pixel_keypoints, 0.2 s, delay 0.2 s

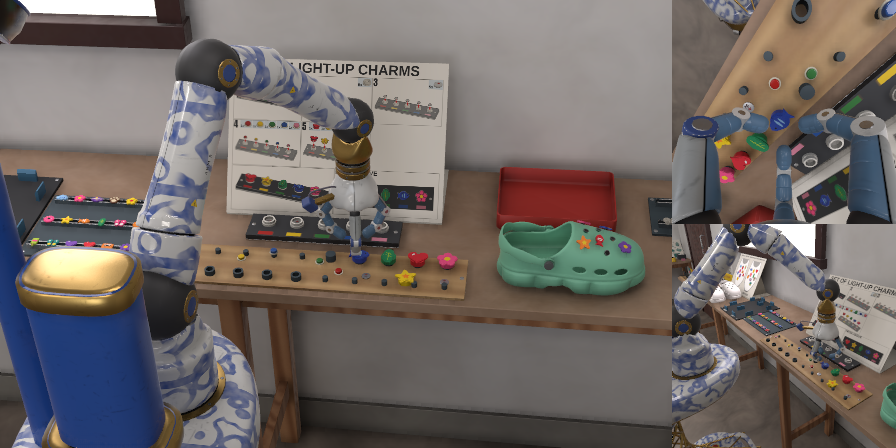R 34 31 2015, 3 81 58, -3 -58 81, 37, tips 0 -27 133, 22 13 132, -22 13 132. Base. Camera 1236, -4 -81 -58

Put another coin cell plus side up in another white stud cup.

R531467481530564481534536481t500500501i500500500m500500500
